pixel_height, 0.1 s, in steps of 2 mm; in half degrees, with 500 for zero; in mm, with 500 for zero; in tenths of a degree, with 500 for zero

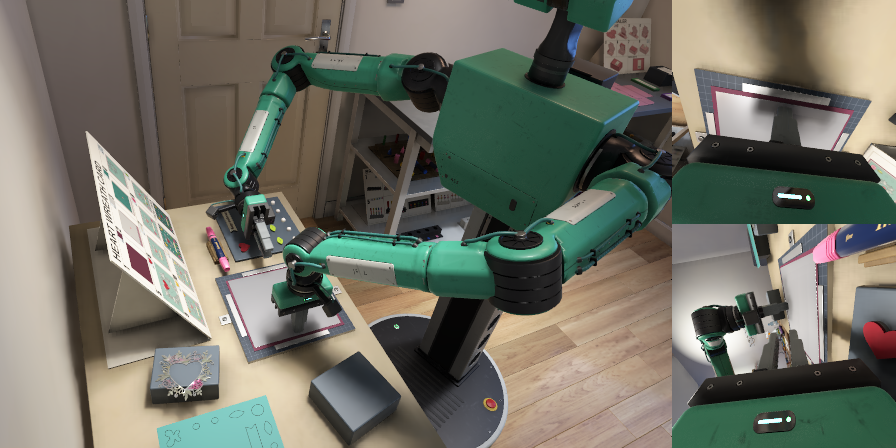R -55 747 826, 42 24 -88, -10 97 22, 17. L 30 793 653, 0 100 0, -90 0 -44, 0. Base. Camera 1666, 9 62 78, 99 -14 0

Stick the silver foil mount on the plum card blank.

R265243464500500500500 L297324437500500500501 B500500500
